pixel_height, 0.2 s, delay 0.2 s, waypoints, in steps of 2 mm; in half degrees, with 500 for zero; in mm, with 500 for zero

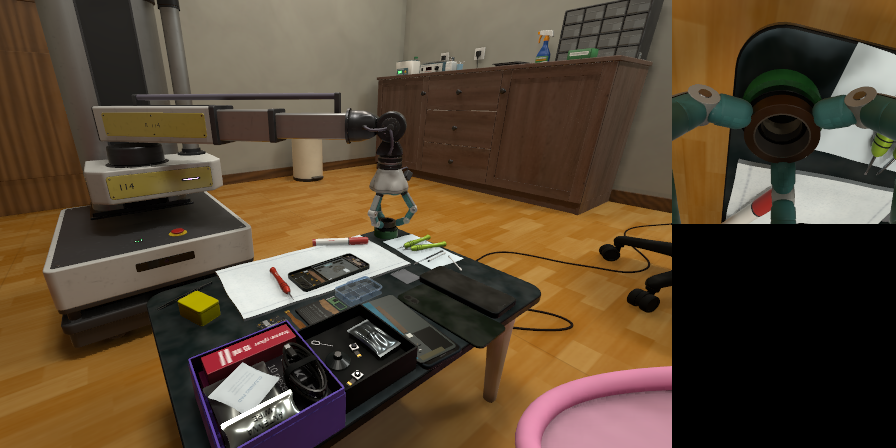R 132 300 792, 1 100 0, 31 0 -95, 43, tips 0 -31 133, 26 14 132, -26 14 132. Camera 599, 0 35 94, 100 0 0

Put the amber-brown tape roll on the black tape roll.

R386224148500500499485t500503499i496497499m505498498
